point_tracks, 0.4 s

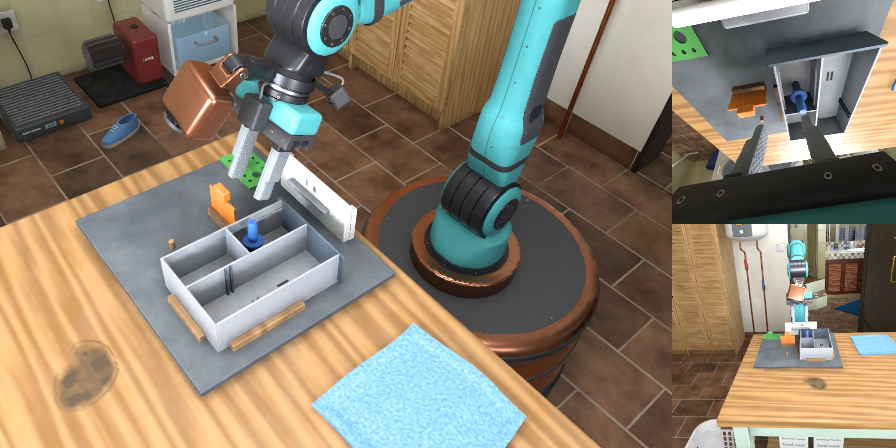R -111 -58 800, -37 83 41, 69 55 -48, 44. Camera 659, 6 -71 -70
0: (280.8, 93.5, 0.750)
1: (234.6, 166.0, 0.815)
2: (265.3, 191.4, 0.785)

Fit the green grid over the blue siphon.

0: (272.7, 66.2, 0.838)
1: (231.0, 131.3, 0.908)
2: (259.9, 156.4, 0.871)
